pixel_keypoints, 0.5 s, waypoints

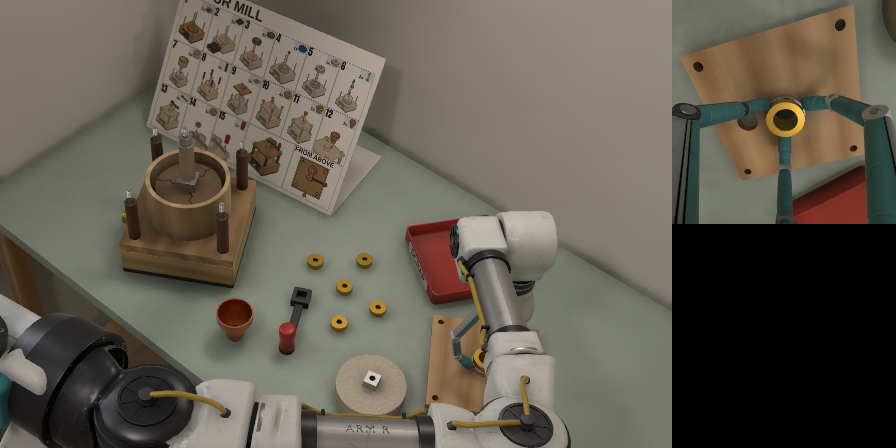R 239 219 1515, -7 68 73, -60 -62 51, 38, tips 0 -24 198, 23 14 199, -22 14 199. Camera 1272, 7 -67 -74

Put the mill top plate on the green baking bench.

R662638501662727500634685502t500496500i503502501m497502501
